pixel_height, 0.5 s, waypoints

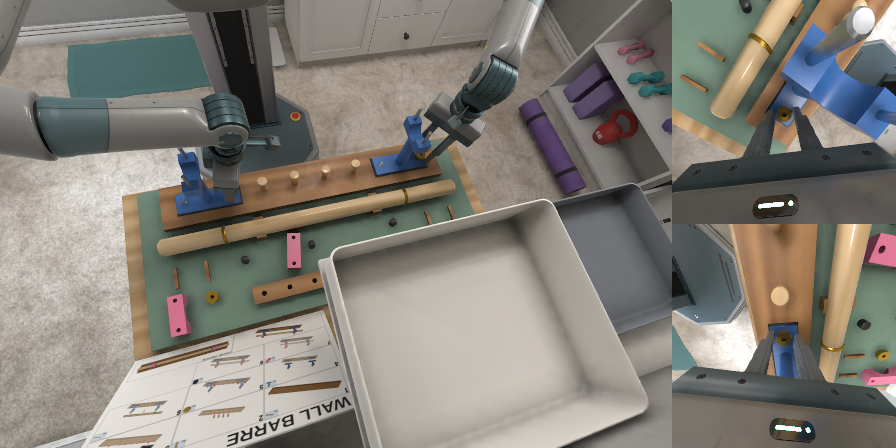R -178 706 303, -17 98 -5, 5 -4 -100, 36. L 316 704 436, -17 99 -4, -84 -12 54, 35. Base. Camera 772, 11 95 30, 99 -11 0

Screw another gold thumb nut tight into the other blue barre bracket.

R230189066500500500489 L421152067500500500489 B500500500
